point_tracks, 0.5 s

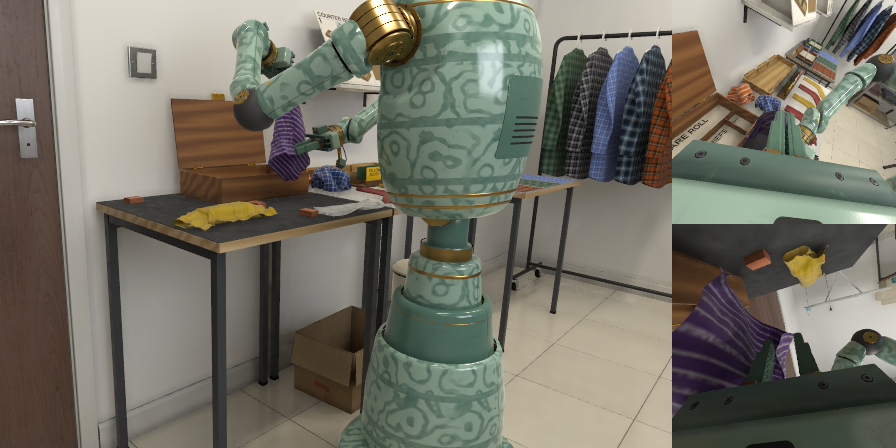R -116 -214 1513, -79 36 -49, 58 20 -79, 28. L -135 -421 1507, 39 23 89, 92 -1 -40, 2. Base. Camera 1094, 4 -97 -22
0: (328.1, 137.5, 1.572)
1: (290.7, 148.3, 1.532)
2: (299.3, 149.7, 1.494)
10: (267.1, 55.4, 1.400)
11: (291.6, 76.6, 1.502)
12: (284.9, 77.5, 1.511)
base: (0.000, 0.000, 0.000)

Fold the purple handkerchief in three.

0: (324.6, 138.7, 1.566)
1: (286.9, 149.7, 1.526)
2: (295.4, 151.1, 1.489)
10: (267.0, 55.4, 1.400)
11: (291.8, 76.5, 1.502)
12: (284.8, 77.5, 1.511)
